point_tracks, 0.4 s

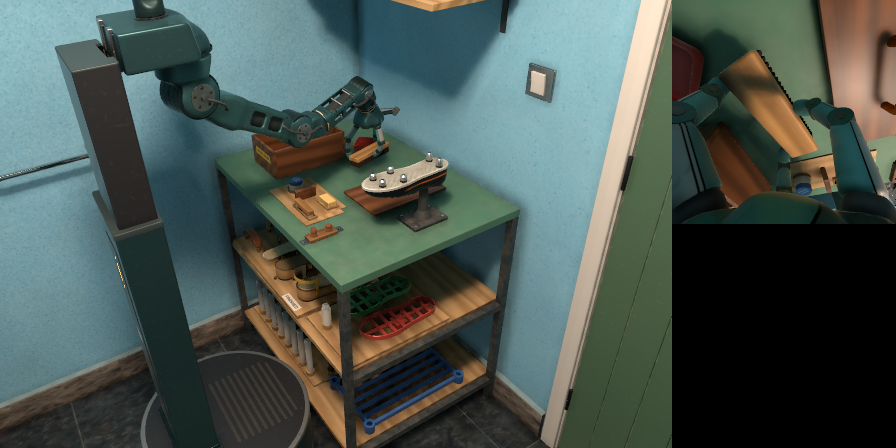R 113 -240 1884, 10 83 54, -30 54 -78, 94, tips 0 -75 150, 18 10 153, -61 35 152. Base. Camera 913, -5 -84 -55
0: (367.3, 114.8, 1.819)
1: (374.0, 141.7, 1.928)
2: (365.2, 157.3, 1.839)
3: (0.000, -0.075, 0.150)
4: (0.018, 0.010, 0.153)
5: (-0.061, 0.035, 0.152)
base: (0.000, 0.000, 0.000)

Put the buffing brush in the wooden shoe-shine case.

0: (363.9, 102.7, 1.819)
1: (373.8, 133.1, 1.913)
2: (379.5, 141.0, 1.823)
3: (0.000, -0.071, 0.151)
4: (0.009, 0.005, 0.148)
5: (-0.057, 0.033, 0.153)
